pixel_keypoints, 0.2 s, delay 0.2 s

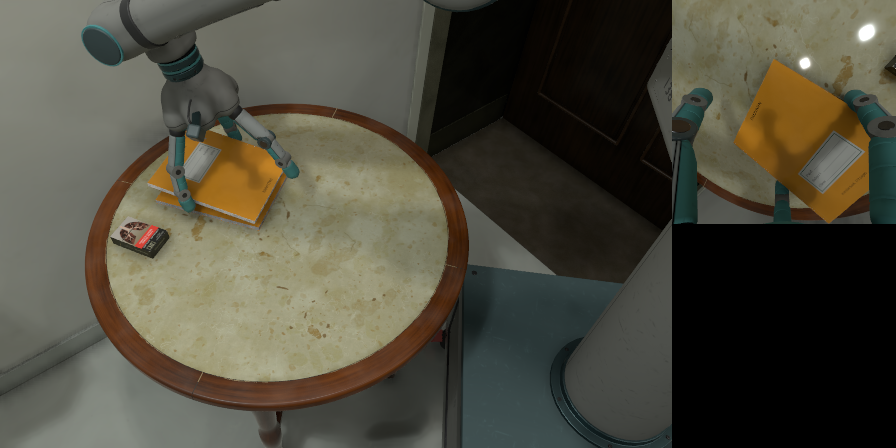R -167 -94 901, 25 68 69, -91 -8 41, 177, tips 0 -106 179, 84 45 182, -83 44 182. Camera 1198, 0 -63 -77

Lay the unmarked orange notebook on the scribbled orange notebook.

R368324501447415503355412498t500501500i486498503m514496503
